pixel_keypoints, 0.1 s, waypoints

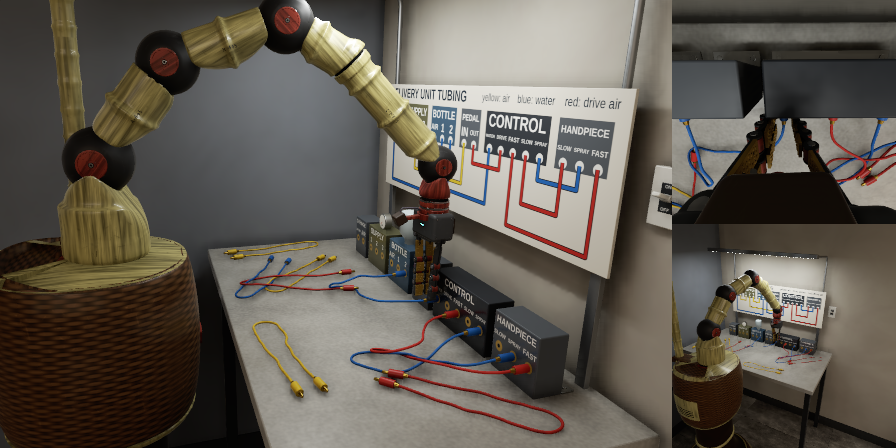R 204 144 1183, -3 97 25, 35 25 -90, 24. Base. Camera 516, 2 -97 -26

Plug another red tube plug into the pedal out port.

R583495495574568495584578495 B500500500
